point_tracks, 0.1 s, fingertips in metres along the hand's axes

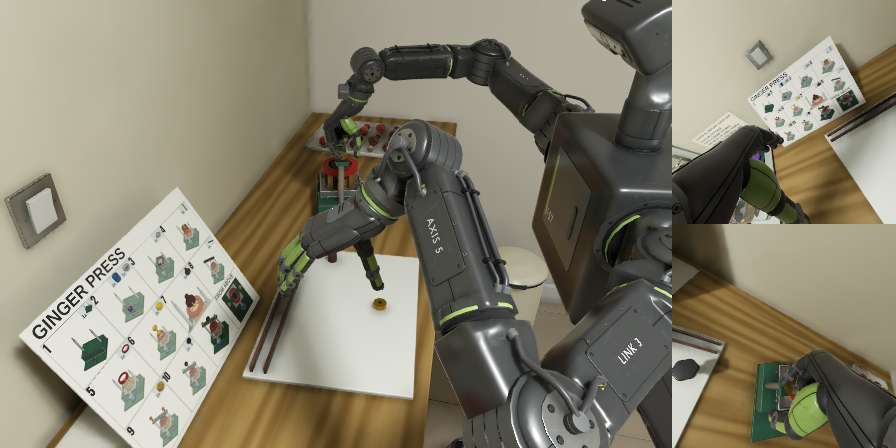R 26 -173 1245, 27 88 40, -85 2 53, 22, tips 15 20 124, 16 70 125, 6 44 74, -10 40 66, -21 39 60. L -3 76 680, 1 84 54, 99 4 -9, 96, tips 15 12 123, 21 -106 124, 4 -106 125, -13 -107 122, -28 -104 102. Base. Camera 736, -1 -84 -54
0: (332.7, 106.2, 1.198)
1: (353.0, 152.5, 1.234)
2: (338.5, 154.0, 1.256)
3 thumb: (0.015, 0.020, 0.124)
4 index: (0.016, 0.070, 0.125)
5 middle: (0.006, 0.044, 0.074)
6 ring: (-0.010, 0.040, 0.066)
7 little: (-0.021, 0.039, 0.060)
10: (331.1, 202.4, 0.616)
11: (375.6, 281.5, 0.675)
12: (290.4, 276.7, 0.686)
13 thumb: (0.015, 0.012, 0.123)
14 index: (0.021, -0.106, 0.124)
15 middle: (0.004, -0.106, 0.125)
16 ring: (-0.013, -0.107, 0.122)
17 little: (-0.028, -0.104, 0.102)
base: (0.000, 0.000, 0.000)

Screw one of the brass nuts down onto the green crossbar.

0: (330.2, 106.3, 1.201)
1: (350.7, 152.6, 1.237)
2: (334.2, 154.1, 1.262)
3 thumb: (0.014, 0.019, 0.124)
4 index: (0.013, 0.081, 0.126)
10: (331.1, 202.2, 0.616)
11: (375.6, 281.4, 0.675)
12: (290.4, 276.7, 0.686)
